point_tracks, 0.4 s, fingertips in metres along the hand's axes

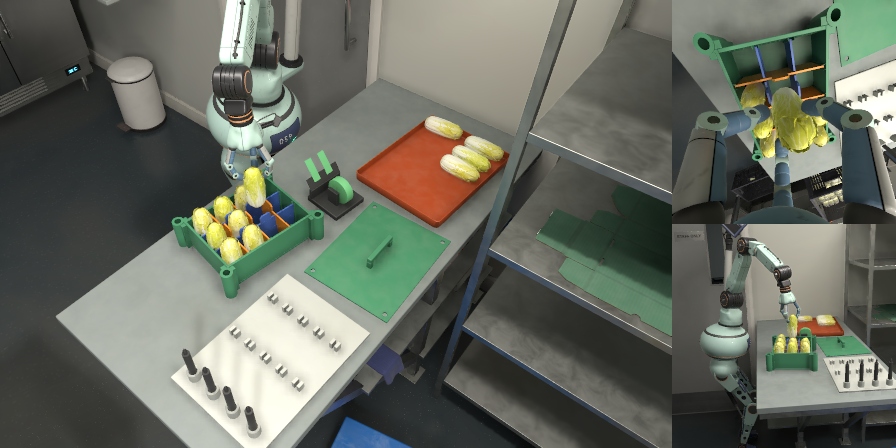R -213 -136 1372, 8 74 67, 2 67 -74, 46, tips 0 -27 145, 30 13 145, -31 14 146. Base. Camera 1152, 1 -67 -74
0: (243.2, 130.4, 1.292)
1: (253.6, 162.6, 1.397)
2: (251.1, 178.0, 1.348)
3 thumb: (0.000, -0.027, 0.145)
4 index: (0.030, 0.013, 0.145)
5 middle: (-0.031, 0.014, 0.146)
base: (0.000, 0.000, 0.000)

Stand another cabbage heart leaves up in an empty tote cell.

0: (245.2, 137.7, 1.315)
1: (254.8, 171.9, 1.412)
2: (252.9, 183.3, 1.372)
4 index: (0.020, 0.011, 0.143)
5 middle: (-0.021, 0.012, 0.143)
